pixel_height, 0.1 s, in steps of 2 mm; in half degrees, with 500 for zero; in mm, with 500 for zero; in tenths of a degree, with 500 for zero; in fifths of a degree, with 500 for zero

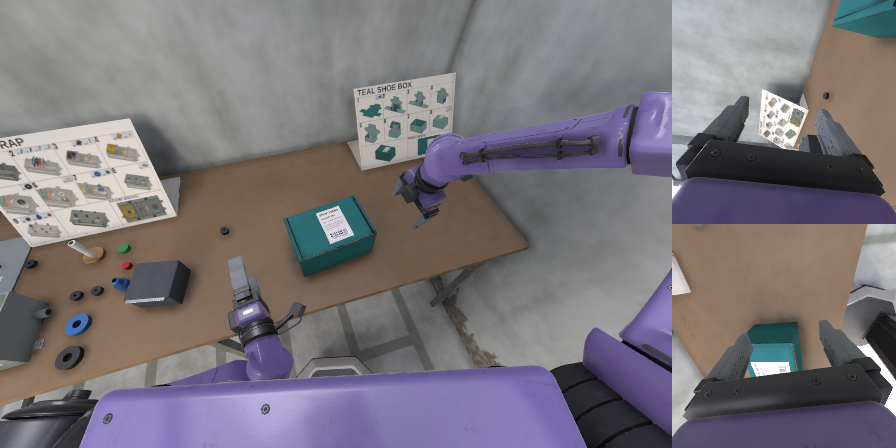R 192 520 401, -8 98 19, 41 21 -89, 94. L -207 526 216, -41 5 91, 2 100 -5, 93. Base. Head -3 56. Camera 1537, 0 83 56, 100 0 0

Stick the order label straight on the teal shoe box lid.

done
